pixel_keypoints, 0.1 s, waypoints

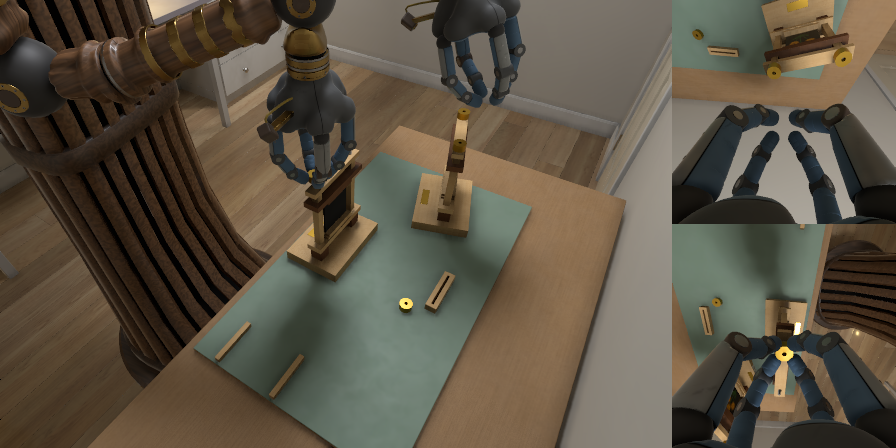R -36 -87 744, 1 70 72, -29 -69 67, 19, tips 0 -18 179, 19 0 179, 0 21 179, -20 0 179. L 261 -227 760, 35 79 51, -24 -46 86, 26, tips 0 23 178, 23 0 179, 0 -23 179, -23 0 179. Base. Camera 720, -2 -70 -72

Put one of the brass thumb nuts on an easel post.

R474329503480429510476416496t500511494i485500492m500483491r515500492 L638194499642297502658306496t500501500i500500500m500500500r500500500 B500501500
